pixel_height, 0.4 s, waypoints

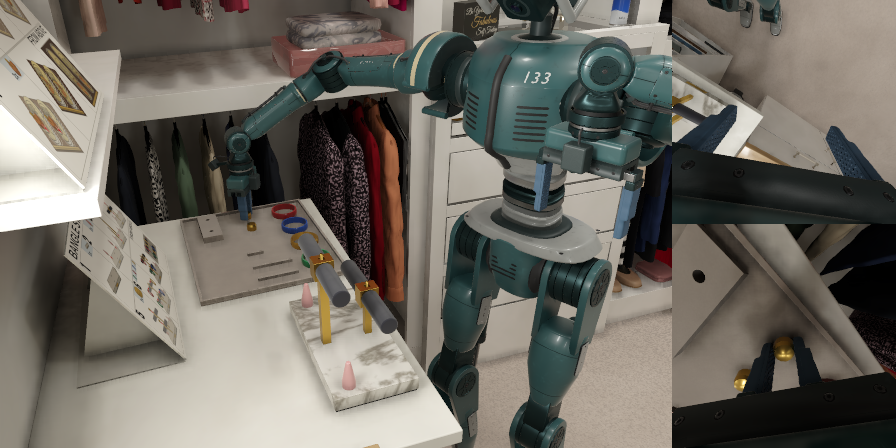R -272 689 1427, 0 100 -1, 18 1 98, 24. L 330 375 736, 0 100 0, 64 0 -76, 110. Base. Camera 710, -2 46 89, 100 4 0

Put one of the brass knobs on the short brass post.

R245197071500498500476 L578212338
